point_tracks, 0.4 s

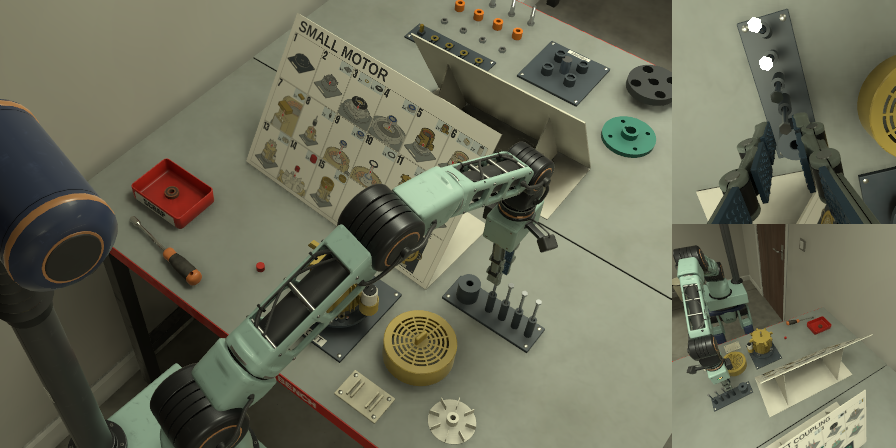R 306 85 1612, -1 63 78, -63 60 -49, 20. Base. Camera 1458, 1 -62 -78
0: (509.3, 228.7, 1.518)
1: (504.6, 261.9, 1.622)
2: (493.0, 275.3, 1.602)
base: (0.000, 0.000, 0.000)

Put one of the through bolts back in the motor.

0: (508.6, 231.9, 1.523)
1: (503.8, 264.4, 1.627)
2: (492.3, 277.8, 1.608)
